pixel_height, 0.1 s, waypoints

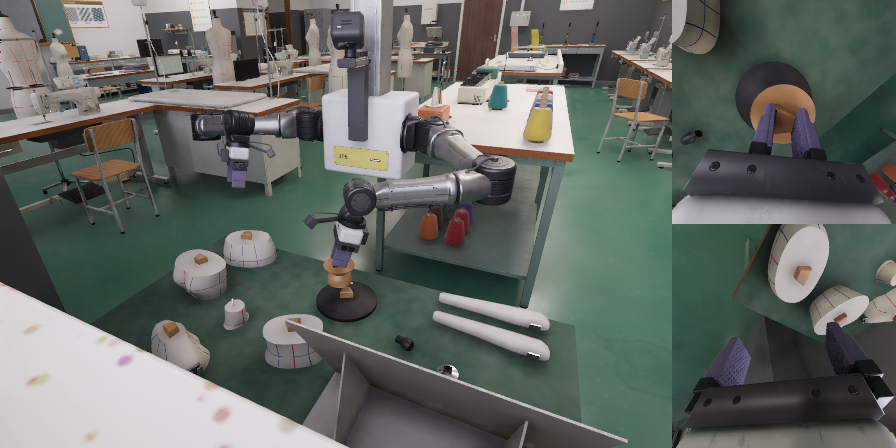R -319 411 1097, -14 96 -24, 39 -16 -90, 94. L -5 516 806, -29 96 -3, -10 0 100, 23. Base. Camera 647, -1 46 89, 100 3 0

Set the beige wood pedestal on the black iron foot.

R235180235500500500500 L343260125500507500477
